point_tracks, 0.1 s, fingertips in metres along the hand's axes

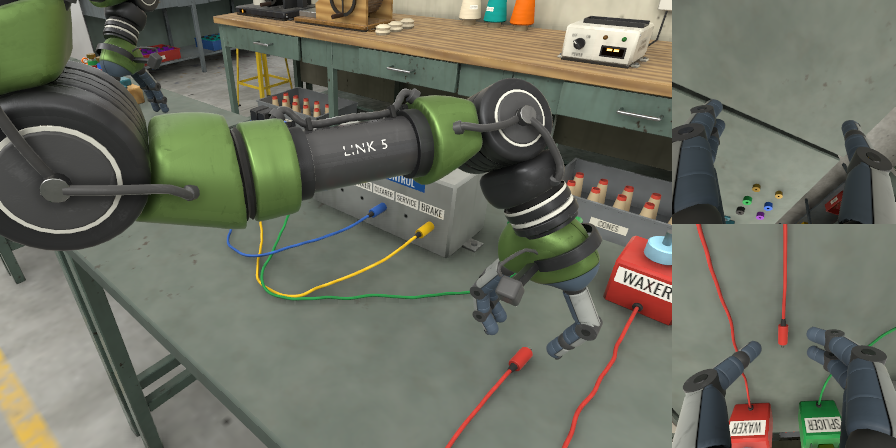R 210 118 517, 5 81 58, -77 -34 54, 50, tips 0 -34 146, 12 33 147, -12 33 146. L -410 -221 958, 3 85 53, -35 51 -79, 126, tips 0 75 145, 12 -74 147, -12 -74 147. Base. Camera 1304, -3 -84 -54
0: (547.1, 244.8, 0.447)
1: (556.7, 344.5, 0.498)
2: (494.0, 315.5, 0.536)
3 thumb: (0.000, -0.034, 0.146)
4 index: (0.012, 0.033, 0.147)
5 middle: (-0.012, 0.033, 0.146)
10: (119.8, 55.0, 0.894)
11: (109.9, 127.9, 0.900)
12: (158.6, 104.6, 1.016)
13 thumb: (0.000, 0.075, 0.145)
14 index: (0.012, -0.074, 0.147)
15 middle: (-0.012, -0.074, 0.147)
base: (0.000, 0.000, 0.000)

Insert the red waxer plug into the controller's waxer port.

0: (546.4, 248.0, 0.450)
1: (555.3, 346.4, 0.501)
2: (494.4, 318.1, 0.538)
3 thumb: (0.000, -0.032, 0.146)
4 index: (0.012, 0.031, 0.147)
5 middle: (-0.012, 0.031, 0.146)
10: (119.7, 55.0, 0.894)
11: (109.9, 127.9, 0.900)
12: (158.6, 104.6, 1.016)
